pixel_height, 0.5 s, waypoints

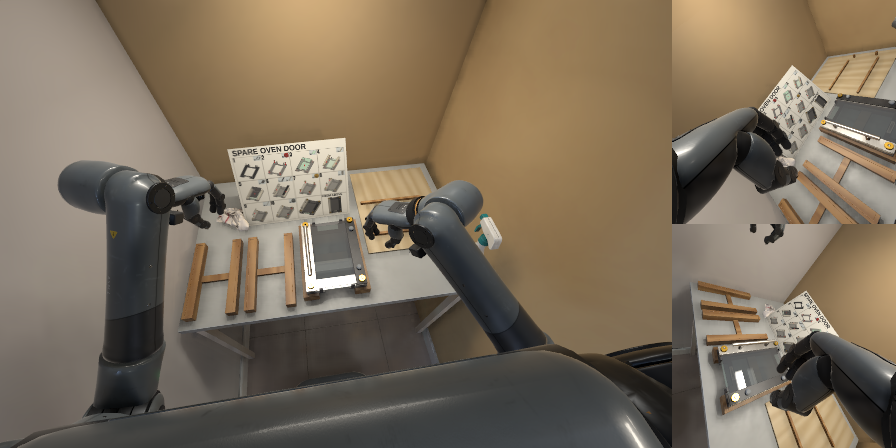R 110 530 329, 0 100 0, -75 0 66, 27, tips 17 25 124, 25 68 125, 6 68 125, -13 40 67. L -281 460 344, 0 100 0, -30 0 -95, 25, tips 17 -26 123, 25 -68 124, 6 -68 124, -13 -41 67. Base. Camera 818, 0 82 57, 100 0 0

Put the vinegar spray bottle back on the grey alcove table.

R380237288500500500499t500499500i500500500m500501500r500500500 L210214358500500500501t499500500i500500500m500499500r500500500 B466500500
